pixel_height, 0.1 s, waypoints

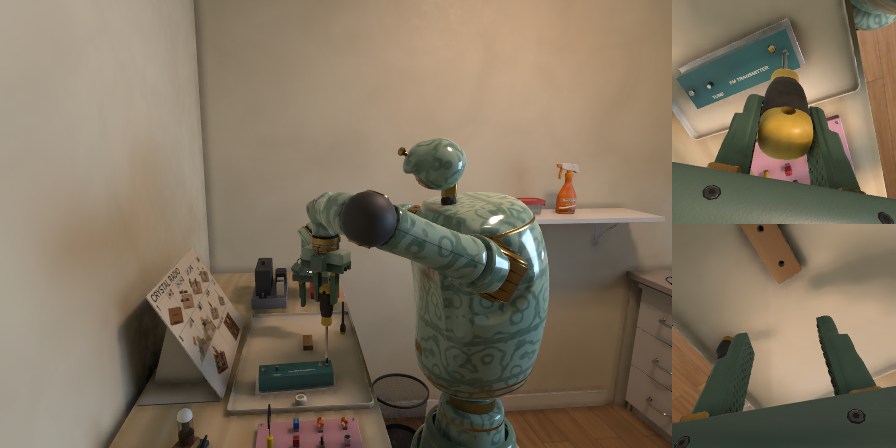R -70 491 1200, 0 100 0, -97 0 24, 48. L -24 376 954, 0 100 0, 88 0 -47, 32. Base. Camera 605, 0 20 98, 100 0 0

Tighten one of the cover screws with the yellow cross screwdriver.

R312302114499500500500 L326297229500418500493 B500500500
